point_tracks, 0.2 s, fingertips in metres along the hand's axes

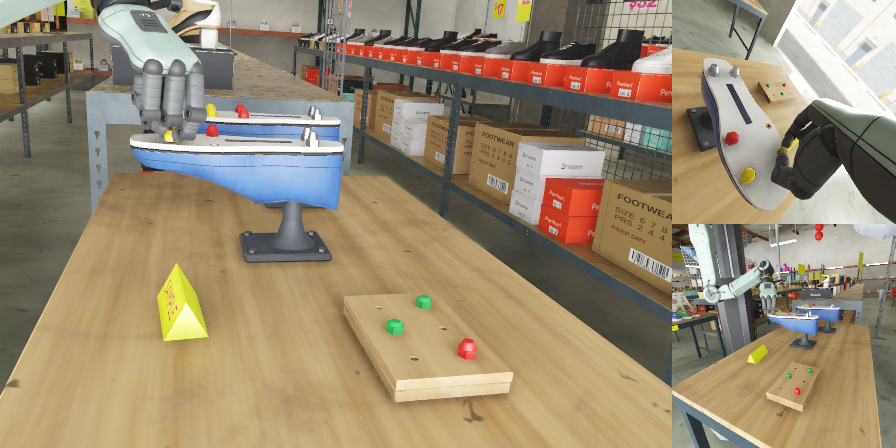R -209 -104 775, -6 96 28, 71 24 -66, 3, tips 23 40 128, 25 70 131, 8 54 76, -14 51 68. Base. Camera 297, 6 -96 -29
0: (166.9, 41.0, 0.741)
1: (163.6, 138.9, 0.783)
2: (173.3, 141.7, 0.767)
3 thumb: (0.023, 0.040, 0.128)
4 index: (0.025, 0.070, 0.131)
5 middle: (0.008, 0.054, 0.076)
6 ring: (-0.014, 0.051, 0.068)
base: (0.000, 0.000, 0.000)

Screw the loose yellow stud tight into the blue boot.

0: (167.0, 40.2, 0.741)
1: (164.3, 138.3, 0.782)
2: (172.8, 140.7, 0.769)
3 thumb: (0.023, 0.047, 0.125)
4 index: (0.026, 0.060, 0.125)
5 middle: (0.008, 0.053, 0.077)
